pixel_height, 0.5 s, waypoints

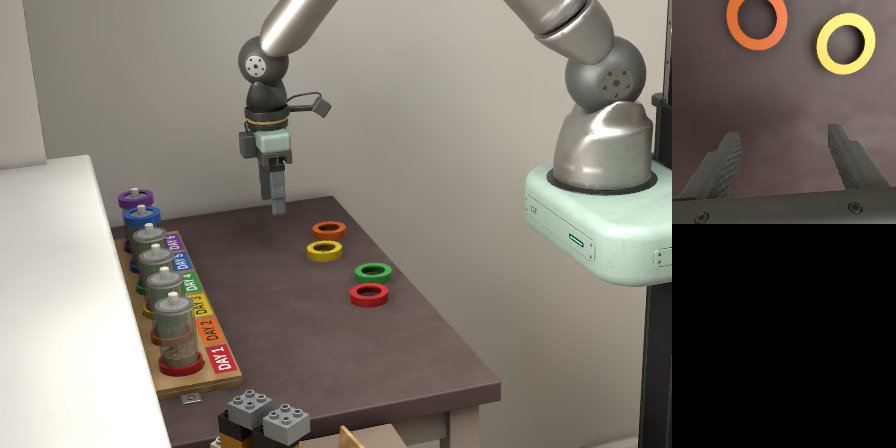R -130 578 1640, -1 100 0, 28 0 -96, 69. Camera 659, -2 36 93, 100 5 0

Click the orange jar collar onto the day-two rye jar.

R327210042500500499500
